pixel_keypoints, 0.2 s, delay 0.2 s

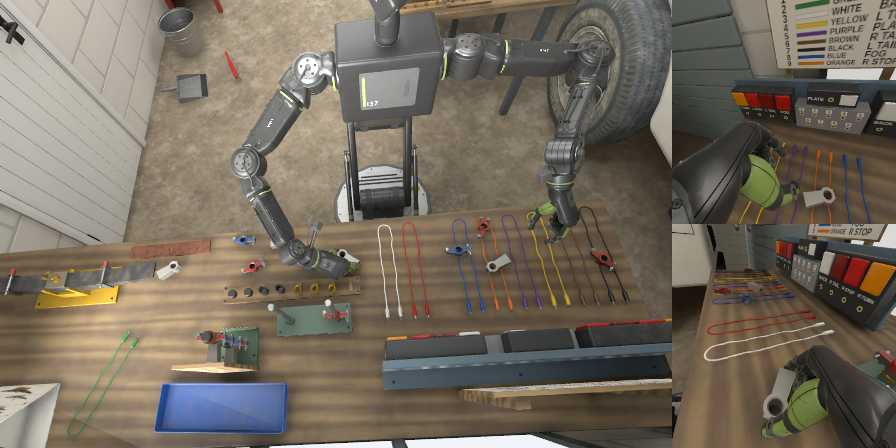R 39 115 1200, 39 -4 92, 80 51 -31, 55, tips 15 -1 126, 15 94 127, 6 44 73, -10 40 65, -21 39 59. L 552 26 972, -27 63 73, -61 -70 38, 24, tips 15 -20 124, 15 -74 125, 7 -43 74, -10 -41 65, -21 -40 59. Base. Camera 1167, -11 -40 -91

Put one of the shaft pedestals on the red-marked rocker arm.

R496558502503543501519558503t500510500i500491500m500500499r500500499l500500499 L735467499694502501709522498t500500500m500500500r500500500l500500500 B500500500
